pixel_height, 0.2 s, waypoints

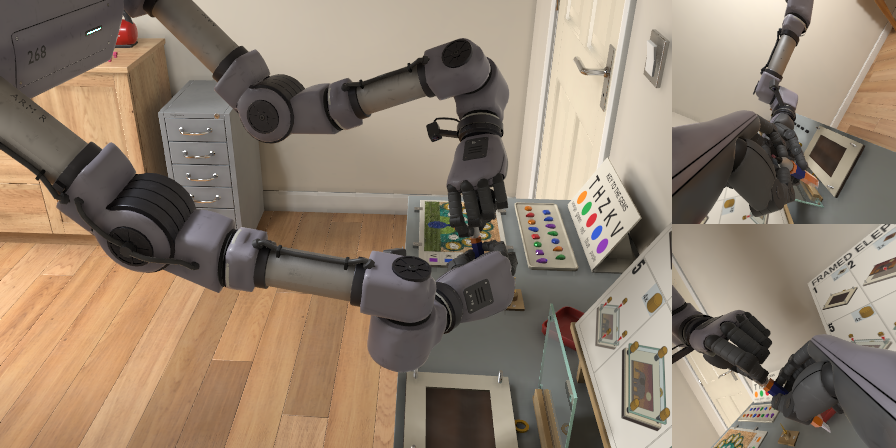R 187 518 834, 16 26 95, 95 -30 -8, 8, tips 15 34 124, 21 58 125, 5 57 125, -12 43 56, -28 40 51. L 185 495 845, 21 93 -31, 43 20 88, 2, tips 15 -34 107, 22 -58 108, 5 -44 71, -11 -40 63, -27 -37 57. Base. Camera 712, -1 49 87, 100 3 0

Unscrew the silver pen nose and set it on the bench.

R479253193500500500492t505535483i499483492m500479487r500499500l500500500 L477234217488451517498t502495498i499505498m500500498r500500498l500500499 B500500500
